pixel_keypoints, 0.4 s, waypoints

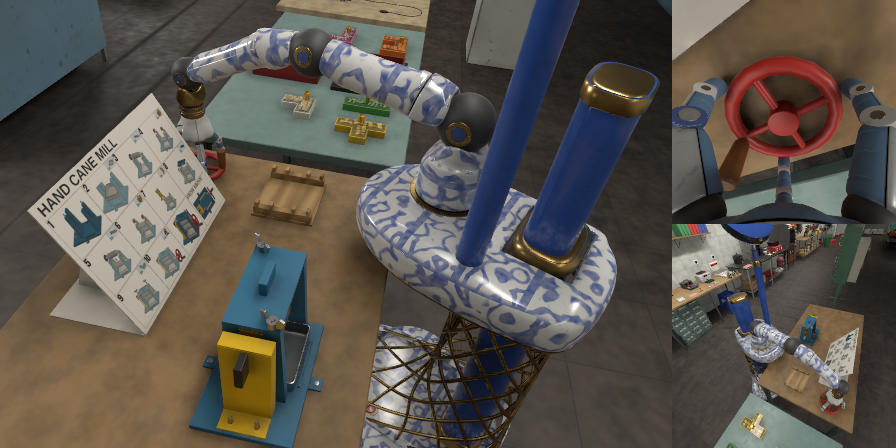R -357 -154 1355, -7 76 64, -38 -62 69, 136, tips 0 -76 147, 66 38 147, -66 38 147. Base. Camera 807, 8 -76 -65

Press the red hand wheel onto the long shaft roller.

R358350500368432506359391494t500548500i440465494m560466493 B500500500
